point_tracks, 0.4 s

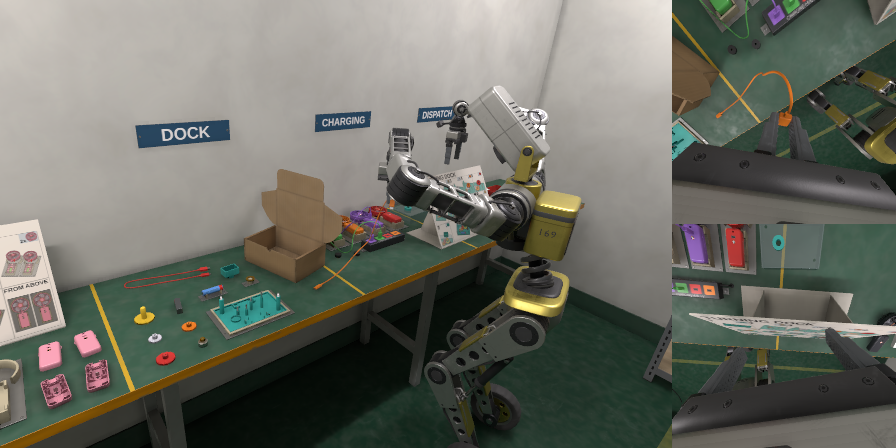R 493 -277 1698, -5 92 40, 56 -30 77, 110. L 188 -80 1332, -4 89 45, 99 10 -11, 16. Base. Camera 1507, 5 -92 -40
0: (455.9, 129.3, 1.650)
1: (445.8, 160.6, 1.648)
2: (456.2, 155.2, 1.748)
10: (395.5, 164.5, 1.278)
11: (397.0, 199.6, 1.330)
12: (386.1, 198.5, 1.334)
base: (0.000, 0.000, 0.000)

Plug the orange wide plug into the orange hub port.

0: (456.0, 129.3, 1.650)
1: (445.8, 160.6, 1.648)
2: (456.2, 155.2, 1.748)
10: (414.9, 153.9, 1.325)
11: (411.0, 184.1, 1.402)
12: (405.4, 183.9, 1.400)
